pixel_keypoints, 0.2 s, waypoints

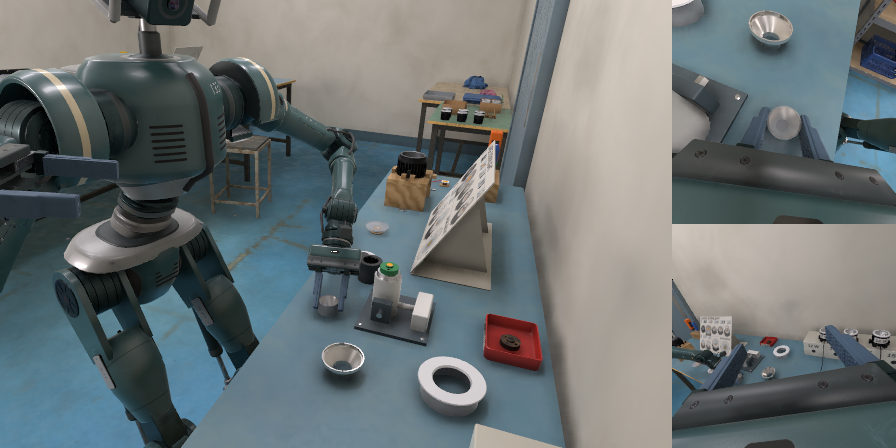R -249 -39 455, 98 5 18, 15 37 -92, 110. L -15 166 941, -13 92 -38, -99 -10 9, 41. Base. Camera 566, 5 -91 -41

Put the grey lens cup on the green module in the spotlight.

R129428500 L504512490484590489511594490 B500500500
